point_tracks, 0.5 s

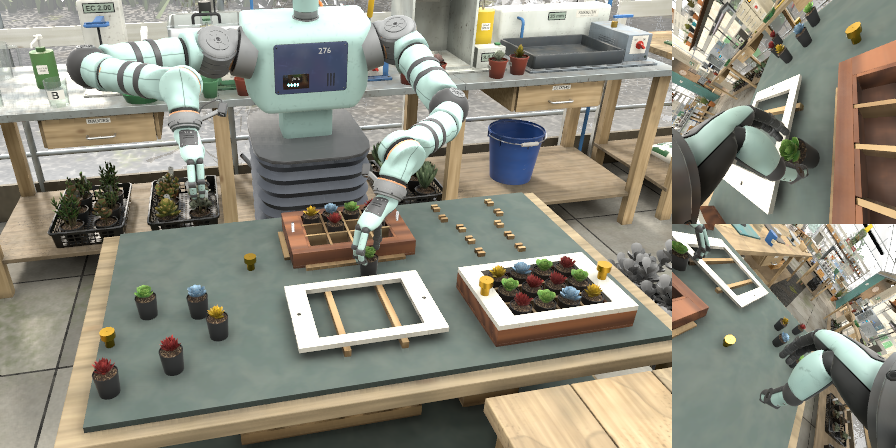R -272 -73 1203, 1 87 49, 20 48 -85, 51, tips 13 8 104, 18 71 105, 3 71 105. L 64 55 1192, 0 87 49, 54 -42 73, 47, tips 13 -9 105, 18 -69 105, 3 -69 105. Base. Camera 699, 0 -87 -49
0: (190.5, 128.9, 1.144)
1: (197.7, 178.7, 1.233)
2: (198.1, 193.9, 1.173)
3: (0.013, 0.008, 0.104)
4: (0.018, 0.071, 0.105)
5: (0.003, 0.071, 0.105)
10: (368.9, 196.7, 1.133)
11: (375.9, 243.5, 1.217)
12: (358.7, 258.9, 1.168)
13: (0.013, -0.009, 0.105)
14: (0.018, -0.069, 0.105)
15: (0.003, -0.069, 0.105)
base: (0.000, 0.000, 0.000)

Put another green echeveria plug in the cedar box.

4: (0.018, 0.072, 0.105)
10: (368.8, 202.0, 1.139)
11: (373.8, 250.1, 1.217)
12: (360.7, 261.8, 1.179)
13: (0.013, -0.016, 0.105)
14: (0.018, -0.059, 0.105)
15: (0.003, -0.059, 0.105)
